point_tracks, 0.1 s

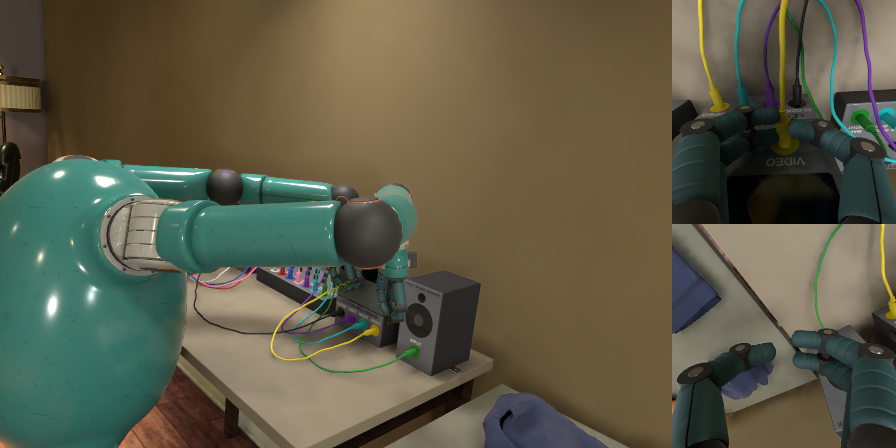R 113 185 1001, 3 97 23, -17 -22 96, 14, tips 0 -16 129, 12 15 131, -12 15 131. L 17 166 1285, -2 96 28, -58 -24 78, 5, tips 0 12 129, 12 -11 130, -12 -11 130. Base. Camera 554, 9 -97 -22
0: (392.0, 258.6, 0.973)
1: (394.4, 319.9, 0.984)
2: (389.6, 313.0, 1.017)
3: (0.000, -0.016, 0.129)
4: (0.012, 0.015, 0.131)
5: (-0.012, 0.015, 0.131)
10: (342.7, 243.3, 1.251)
11: (338.9, 286.2, 1.295)
12: (344.7, 289.6, 1.275)
13: (0.000, 0.012, 0.129)
14: (0.012, -0.011, 0.130)
15: (-0.012, -0.011, 0.130)
base: (0.000, 0.000, 0.000)

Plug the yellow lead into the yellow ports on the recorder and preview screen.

0: (392.1, 258.6, 0.973)
1: (394.5, 320.0, 0.984)
2: (389.6, 313.0, 1.017)
3: (0.000, -0.016, 0.130)
5: (-0.012, 0.016, 0.130)
10: (342.5, 243.4, 1.251)
11: (339.2, 286.6, 1.293)
12: (343.8, 289.3, 1.278)
13: (0.000, -0.004, 0.117)
14: (0.012, 0.002, 0.123)
15: (-0.012, 0.004, 0.122)
